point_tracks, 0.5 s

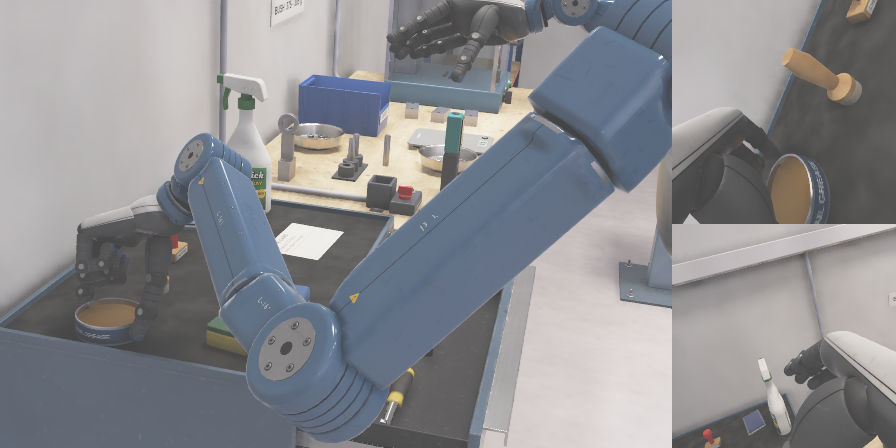R 163 -302 1714, -72 66 -21, -62 -48 61, 136, tips 21 -15 175, 30 148 177, 6 149 178, -18 150 173, -40 147 146. L -330 131 1394, -29 96 3, 81 26 -52, 63, tips 21 -8 177, 21 -121 178, 9 -64 89, -14 -60 80, -31 -59 72. Camera 1631, 5 -93 -36
0: (472.2, 13.2, 1.739)
1: (456.7, 71.5, 1.666)
2: (397.2, 38.7, 1.762)
3: (0.021, -0.015, 0.175)
4: (0.030, 0.148, 0.177)
5: (0.006, 0.149, 0.178)
6: (-0.018, 0.150, 0.173)
7: (-0.040, 0.147, 0.146)
10: (132.7, 234.1, 1.391)
11: (128.9, 321.7, 1.373)
12: (89.7, 303.9, 1.416)
13: (0.021, -0.008, 0.177)
14: (0.021, -0.121, 0.178)
15: (0.009, -0.064, 0.089)
16: (-0.014, -0.060, 0.080)
17: (-0.031, -0.059, 0.072)

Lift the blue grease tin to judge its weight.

0: (472.3, 13.3, 1.739)
1: (456.8, 71.6, 1.666)
2: (397.2, 38.7, 1.762)
10: (132.7, 235.6, 1.392)
11: (129.5, 323.6, 1.373)
12: (88.8, 304.8, 1.418)
13: (0.021, -0.005, 0.177)
14: (0.021, -0.124, 0.178)
16: (-0.014, -0.061, 0.080)
